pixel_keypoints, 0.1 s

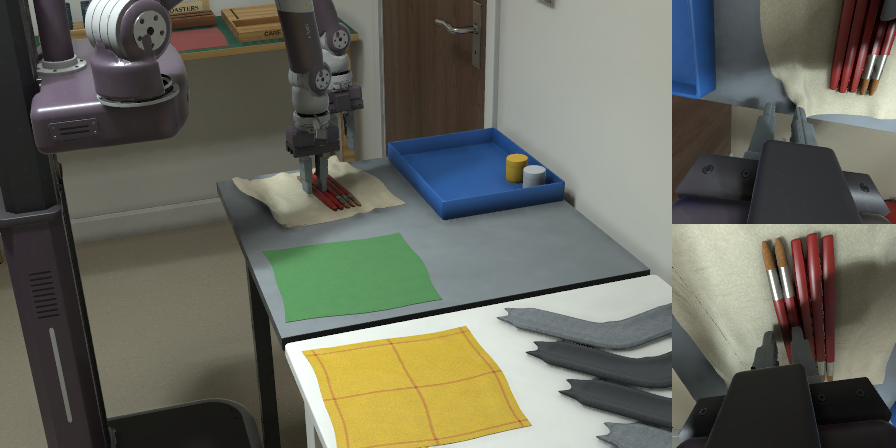R -43 -78 1877, 3 90 43, 92 -19 35, 20. L 15 -170 2004, 11 94 33, -96 19 -20, 22. Base. Camera 766, -5 -90 -43

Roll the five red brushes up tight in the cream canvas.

R473356500467444500483439499 L500296500
